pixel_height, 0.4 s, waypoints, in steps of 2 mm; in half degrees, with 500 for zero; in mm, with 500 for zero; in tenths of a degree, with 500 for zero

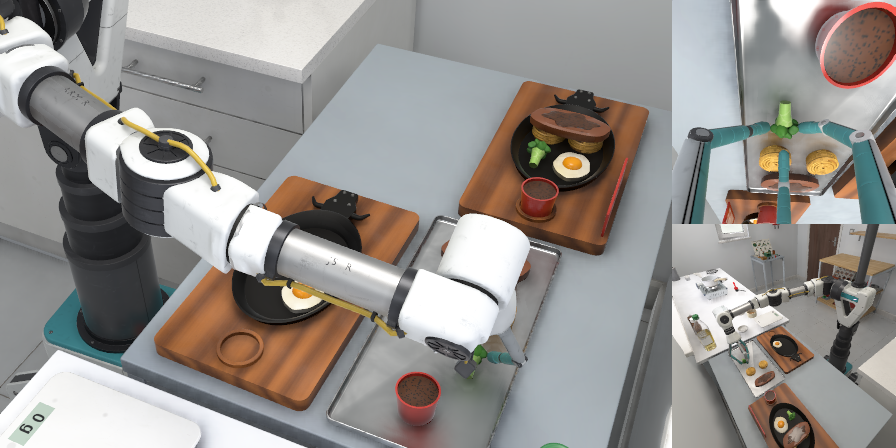R 184 880 754, 12 91 41, -70 -21 68, 41, tips 0 -28 199, 23 15 200, -22 13 199. Base. Camera 1763, 0 67 75, 100 0 0

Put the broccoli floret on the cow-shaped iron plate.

R475339443500500500481t500506499i494493499m505497499 B500500500
